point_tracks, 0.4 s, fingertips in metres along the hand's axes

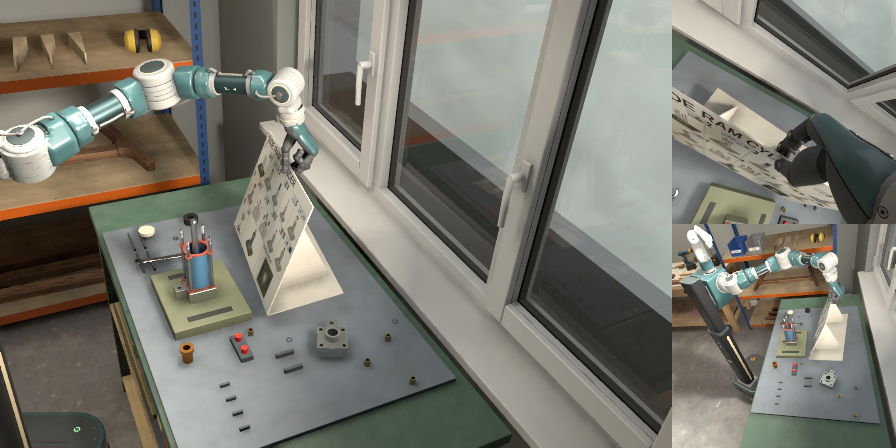R -118 -135 1667, -46 80 39, 84 25 48, 0, tips 14 42 124, 22 53 125, 7 53 124, -10 43 56, -22 42 51. Base. Camera 1920, 6 -83 -56
0: (308.4, 126.3, 1.620)
1: (283.2, 167.0, 1.662)
2: (290.4, 169.3, 1.672)
3 thumb: (0.014, 0.042, 0.124)
4 index: (0.022, 0.053, 0.125)
5 middle: (0.007, 0.053, 0.124)
6 ring: (-0.010, 0.043, 0.056)
7 little: (-0.022, 0.042, 0.051)
base: (0.000, 0.000, 0.000)

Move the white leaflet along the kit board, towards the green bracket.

0: (308.0, 127.4, 1.623)
1: (282.8, 168.0, 1.664)
2: (289.9, 170.3, 1.674)
3 thumb: (0.019, 0.078, 0.102)
4 index: (0.019, 0.032, 0.115)
5 middle: (0.004, 0.039, 0.117)
7 little: (-0.021, 0.042, 0.051)
